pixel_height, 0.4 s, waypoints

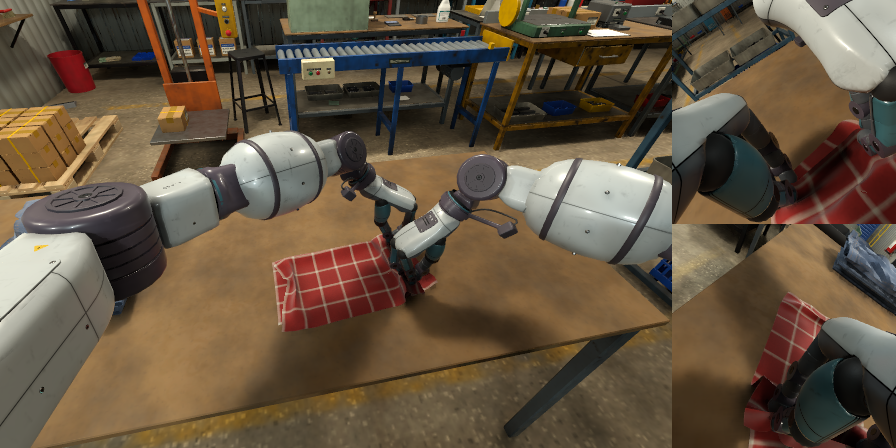R 166 549 457, 4 100 2, -99 4 -17, 0, tips 20 47 154, 31 60 154, 6 59 154. L 143 549 578, 7 99 -8, -99 6 -11, 0, tips 22 -50 153, 29 -67 155, 6 -63 152. Base. Head -12 41. Camera 598, 0 66 75, 100 0 0

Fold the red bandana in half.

R401269073502500494500t506540481i497476488m502489494 L383230074499501495500t504464483i500526487m501507496 B500500500
